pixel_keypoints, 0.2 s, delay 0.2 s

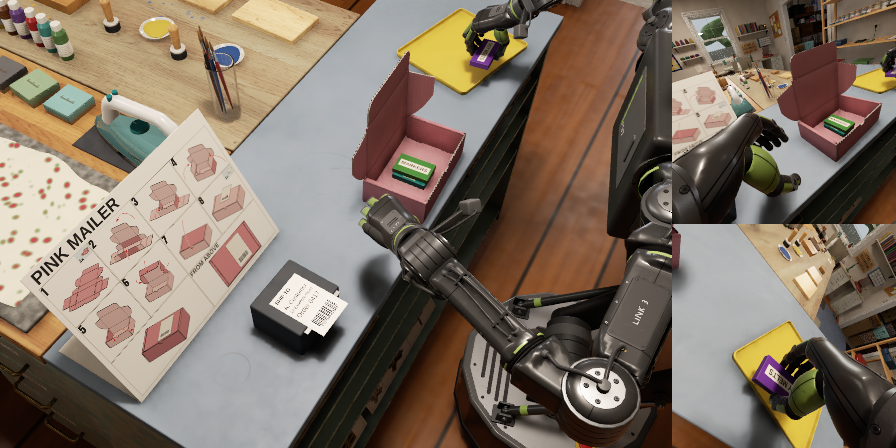R 348 -400 1592, 9 51 86, -90 -32 28, 40, tips 15 20 124, 21 75 125, 4 75 125, -13 70 121, -27 71 110. L 112 -1 1214, 17 17 97, 66 72 -24, 52, tips 15 -14 124, 21 -80 126, 4 -81 126, -12 -81 122, -28 -83 109. Base. Camera 1955, -1 -61 -79

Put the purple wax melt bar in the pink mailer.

R653200464655261471635258463t500520495i500487497m500493498r500499500l500500500 L556479500t500500500i500500500m500500500r500500500l500500500 B500500500
